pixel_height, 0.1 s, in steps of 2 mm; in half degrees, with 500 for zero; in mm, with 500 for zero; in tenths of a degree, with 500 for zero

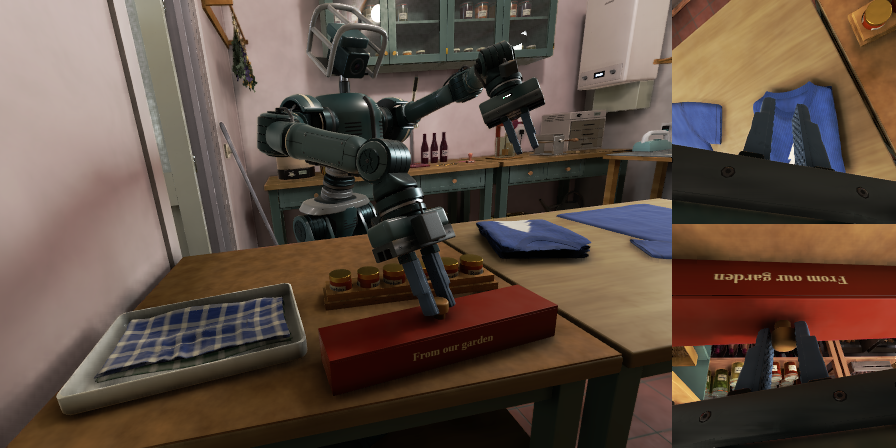R 118 217 368, 25 88 -40, 85 0 53, 22. L 391 39 656, 13 88 -45, -79 36 49, 18. Base. Camera 1105, -2 26 97, 100 8 0

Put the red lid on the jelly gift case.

R436292451500500500478 B500500500
